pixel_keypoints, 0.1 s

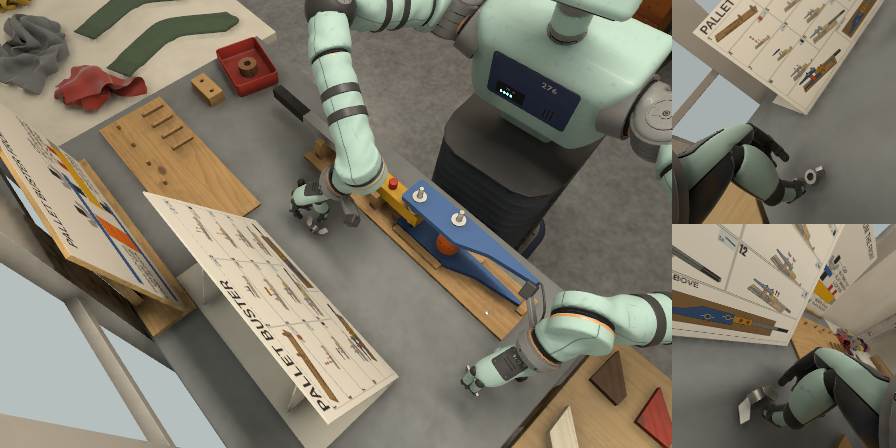R -54 -15 920, 1 49 87, -98 -17 10, 17, tips 13 18 104, 13 60 106, 5 36 62. L 233 247 729, 1 49 87, 88 -42 22, 18, tips 13 -18 104, 13 -61 105, 5 -37 63. Base. Camera 1669, -1 -49 -87

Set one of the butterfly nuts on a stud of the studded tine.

R469439497484489499462488496t500500500i500500500m500500500 L665701500652717501631736499t500500500i500500500m500500500 B500500500
